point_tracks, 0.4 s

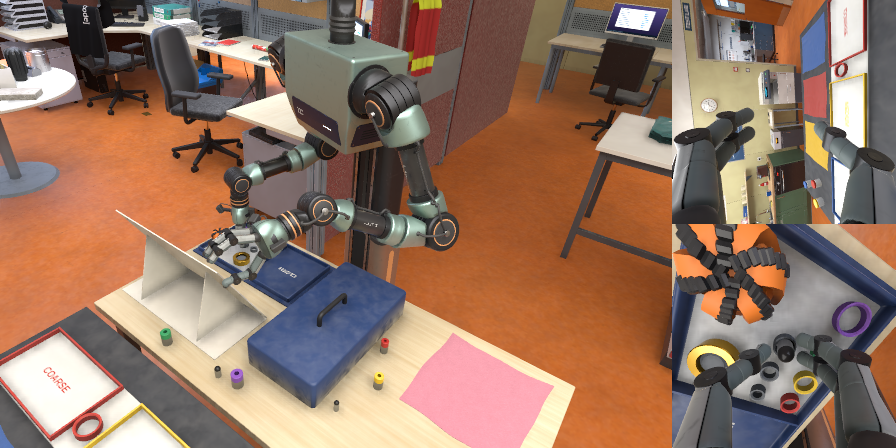R -316 53 1595, -3 81 59, 12 -58 80, 27, tips 0 -23 146, 12 21 147, -12 22 147. L -230 88 931, -80 52 -29, 22 71 67, 66, tips 0 42 145, 12 -41 147, -12 -41 147. Base. Camera 966, 4 -84 -55
0: (239.7, 209.6, 1.524)
1: (240.8, 242.7, 1.576)
2: (244.7, 234.3, 1.614)
3: (0.000, -0.023, 0.146)
4: (0.012, 0.021, 0.147)
5: (-0.012, 0.022, 0.147)
10: (270.8, 235.5, 0.965)
11: (228.1, 280.5, 0.960)
12: (211.6, 252.8, 0.902)
13: (0.000, 0.042, 0.145)
14: (0.012, -0.041, 0.147)
15: (-0.012, -0.041, 0.147)
base: (0.000, 0.000, 0.000)

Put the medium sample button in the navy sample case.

0: (239.6, 205.5, 1.515)
1: (240.6, 239.0, 1.567)
2: (244.6, 230.3, 1.606)
3: (0.000, -0.024, 0.145)
4: (0.012, 0.023, 0.147)
5: (-0.012, 0.024, 0.147)
10: (268.3, 243.6, 0.964)
11: (226.5, 288.4, 0.955)
12: (212.0, 267.9, 0.906)
13: (0.000, 0.032, 0.145)
14: (0.012, -0.031, 0.147)
15: (-0.012, -0.031, 0.147)
